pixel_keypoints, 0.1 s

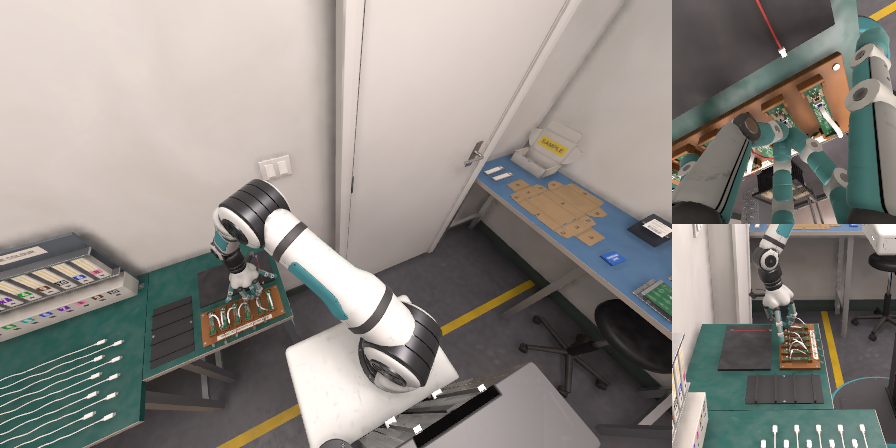R -316 269 911, 16 78 61, 51 46 -73, 0, tips 0 -6 143, 96 -31 143, 6 5 144, -6 5 144, -97 -32 142. Base. Camera 1731, 0 -63 -77

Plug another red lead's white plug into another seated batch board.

R406572500t500502499i505498497m496498498r504499498l498499498
